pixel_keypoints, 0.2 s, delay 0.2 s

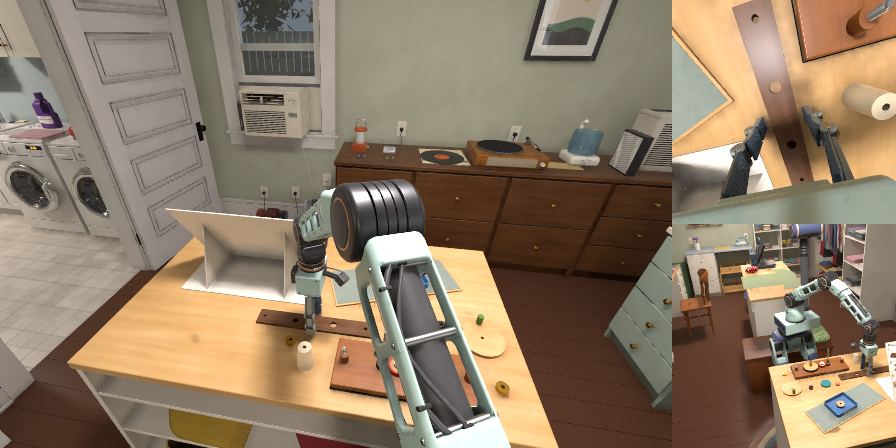R -59 255 848, 0 86 52, -16 51 -85, 64. Base. Camera 685, 0 -85 -52

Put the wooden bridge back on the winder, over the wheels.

R476590503
